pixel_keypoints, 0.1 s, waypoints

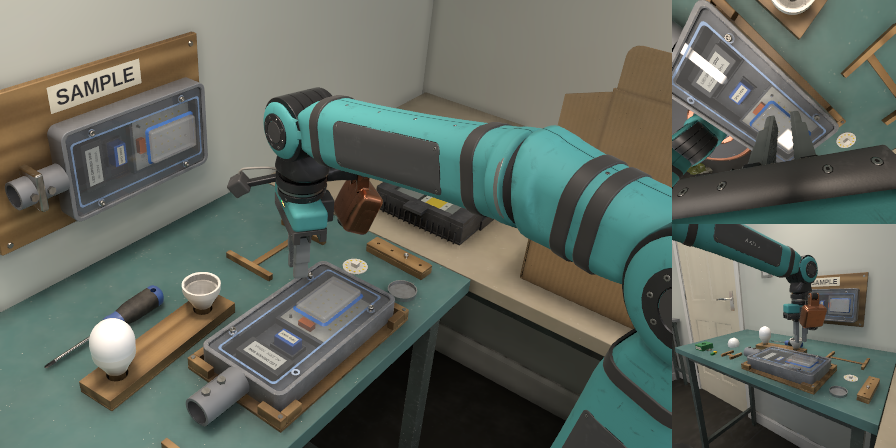R -55 58 1068, -6 84 54, -29 -53 79, 18. Camera 751, 5 -83 -55

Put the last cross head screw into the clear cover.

R506429541511539544493523535
